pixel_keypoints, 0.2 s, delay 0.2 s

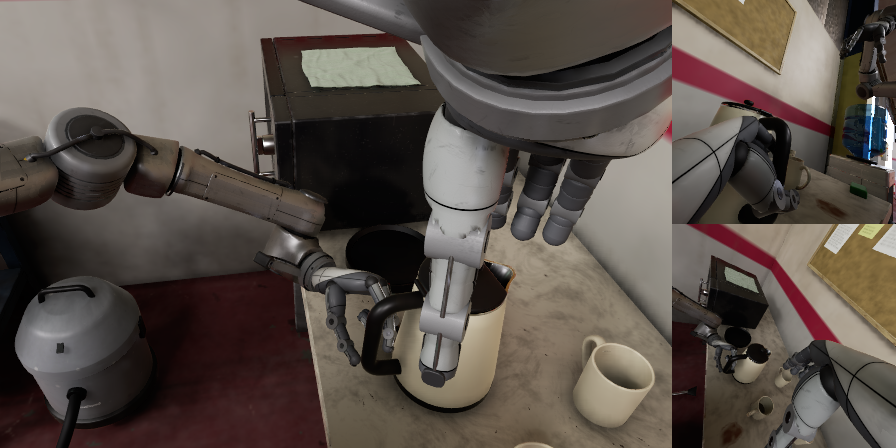R 73 25 262, -2 79 62, 55 -51 66, 104, tips 9 -10 133, 25 112 135, 7 113 135, -11 113 131. L 49 169 677, 22 85 -47, -83 42 36, 23, tips 14 -21 134, 17 -74 136, 7 -47 80, -11 -43 71. Camera 1523, 2 -79 -62

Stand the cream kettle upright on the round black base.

R697227499 L514565500523689499546676502t501494500i500501499m500500500r500500500
